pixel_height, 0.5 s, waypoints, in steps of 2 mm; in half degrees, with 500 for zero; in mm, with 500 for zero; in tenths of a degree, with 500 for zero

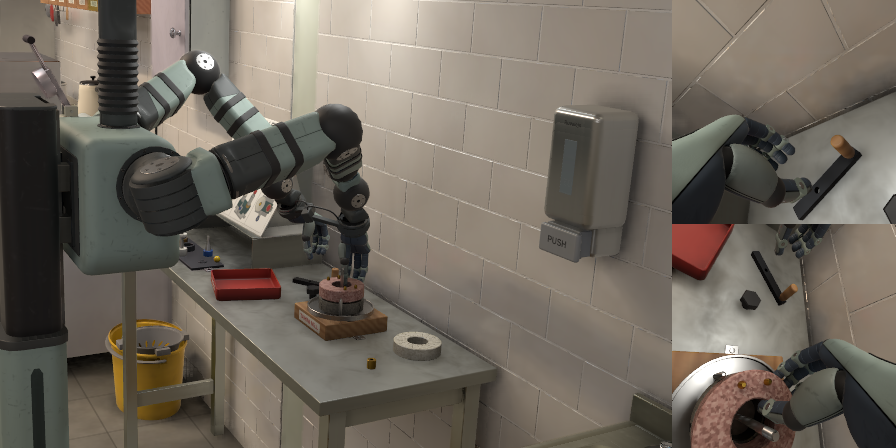R 48 565 1730, -8 96 -26, 28 27 92, 20, tips 13 21 105, 18 54 106, 3 54 106, -11 48 102. L -19 564 1931, 13 99 -4, -58 5 -81, 28, tips 12 -19 105, 18 -59 106, 3 -59 105, -10 -59 103. Base. Camera 1394, 1 25 97, 100 -5 0

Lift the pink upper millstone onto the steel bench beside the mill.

R348252445500500500485t502527490i499485495m501492497r500497499 L316238430500500500499t500500500i500499500m500499500r500500500 B500500500
